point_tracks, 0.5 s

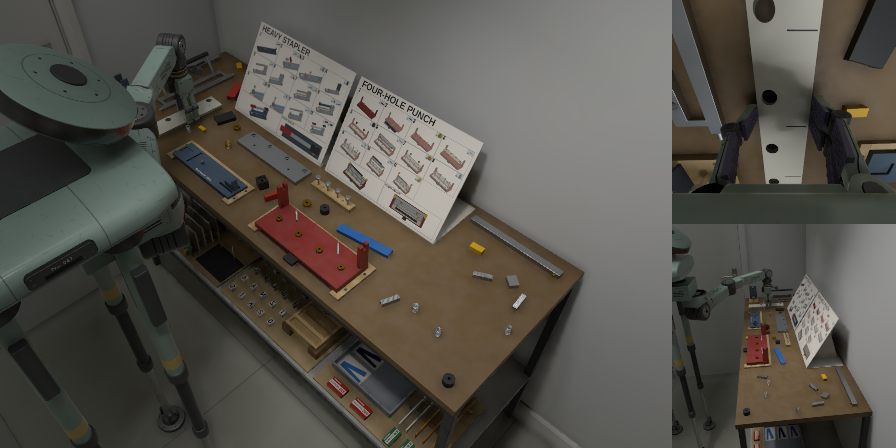R -496 -371 1957, 0 68 74, 67 55 -50, 65. Base. Camera 1201, 0 -68 -73
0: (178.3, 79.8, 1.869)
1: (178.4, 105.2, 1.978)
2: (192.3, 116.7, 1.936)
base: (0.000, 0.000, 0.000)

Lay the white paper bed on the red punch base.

0: (180.8, 66.4, 1.778)
1: (183.2, 93.0, 1.889)
2: (193.8, 104.8, 1.849)
